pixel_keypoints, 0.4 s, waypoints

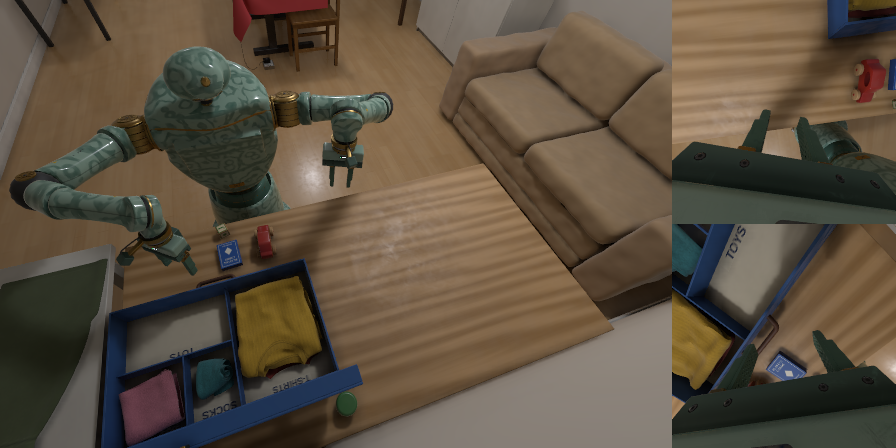R -427 114 829, 2 66 75, -94 -25 25, 77. L 13 -126 913, -6 68 73, -100 -6 -3, 38. Base. Camera 1677, 4 -54 -84

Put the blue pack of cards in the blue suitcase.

R346506544381543558345542533 L506385500 B500500500
